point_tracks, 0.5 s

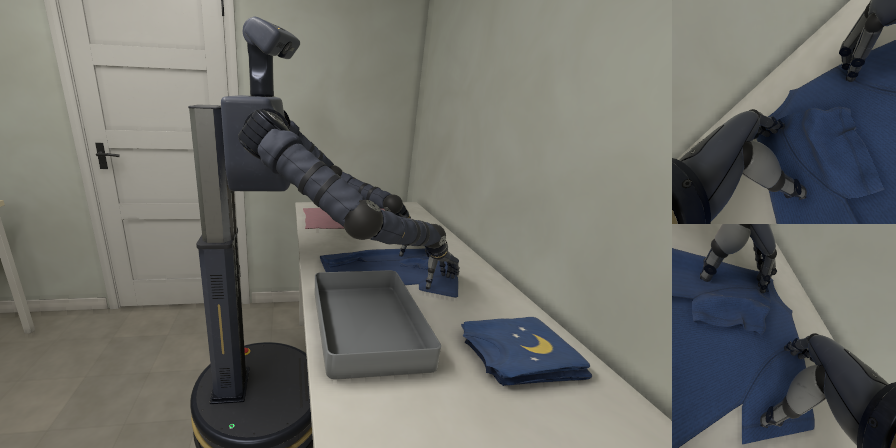R 342 187 1195, -3 93 36, 68 -25 69, 96, tips 15 -13 122, 21 106 124, 4 107 125, -13 107 122, -28 104 103. L 309 114 1376, -4 94 35, -99 0 -11, 95, tips 15 8 124, 21 -101 126, 4 -103 125, -13 -103 121, -28 -102 104. Base. Camera 592, 4 -94 -35
0: (440.9, 246.1, 1.152)
1: (427.6, 284.7, 1.155)
2: (444.2, 272.5, 1.235)
3: (0.015, -0.013, 0.122)
4: (0.021, 0.106, 0.124)
5: (0.004, 0.107, 0.125)
6: (-0.013, 0.107, 0.122)
7: (-0.028, 0.104, 0.103)
10: (418.0, 223.5, 1.334)
11: (400.0, 252.5, 1.370)
12: (428.7, 252.2, 1.382)
13: (0.015, 0.008, 0.124)
14: (0.021, -0.101, 0.126)
15: (0.004, -0.103, 0.125)
16: (-0.013, -0.103, 0.121)
17: (-0.028, -0.102, 0.104)
base: (0.000, 0.000, 0.000)

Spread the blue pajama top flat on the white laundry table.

0: (440.9, 247.7, 1.154)
1: (427.2, 286.0, 1.156)
2: (443.6, 274.3, 1.237)
3: (0.015, -0.011, 0.122)
4: (0.021, 0.106, 0.125)
5: (0.004, 0.106, 0.126)
6: (-0.013, 0.106, 0.122)
7: (-0.028, 0.105, 0.102)
10: (417.6, 222.7, 1.343)
11: (399.6, 251.5, 1.378)
12: (428.0, 251.3, 1.391)
14: (0.021, -0.102, 0.125)
15: (0.004, -0.102, 0.125)
